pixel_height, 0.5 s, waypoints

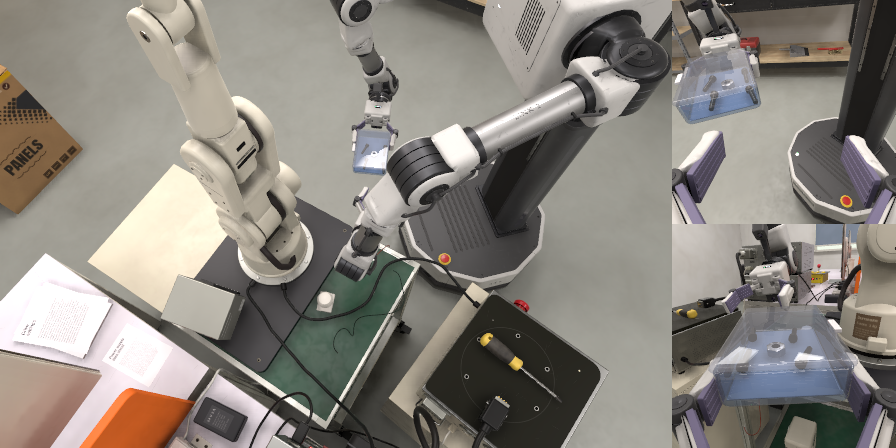R 51 1011 714, -16 0 -99, -99 0 16, 87. L 76 1000 542, 39 28 88, 89 12 -43, 95. Camera 1174, -4 90 43, 100 5 0

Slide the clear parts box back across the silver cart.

R372144162500500500483 L367177171507467483501
